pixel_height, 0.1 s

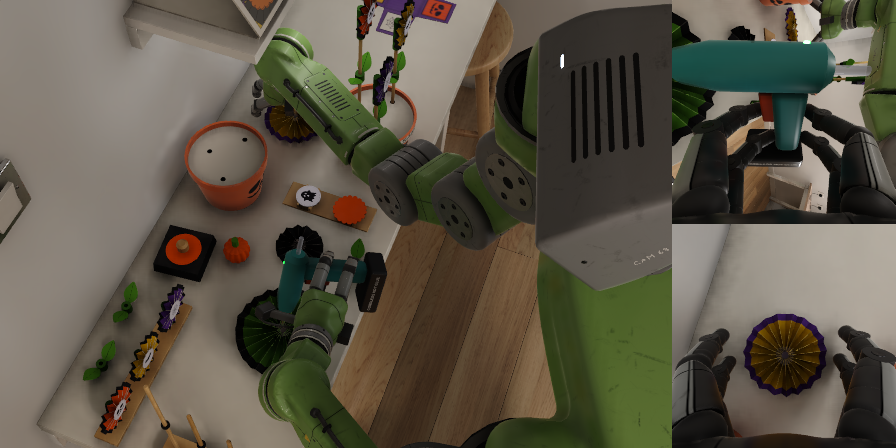R -89 1266 1040, 1 92 40, 100 0 -2, 122, tips 18 -69 147, 18 69 147, -18 69 147, -18 -69 147. L -10 1187 637, 21 40 89, 21 -91 36, 40, tips 18 27 146, 18 -30 146, -18 -17 147, -18 27 147. Base. Camera 1301, -1 85 52, 100 1 0

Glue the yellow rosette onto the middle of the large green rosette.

R294105025500500500499i500500500m500500500r500500500 L335274113499500500485t500496498i500507499m500511496r500493499 B500500500
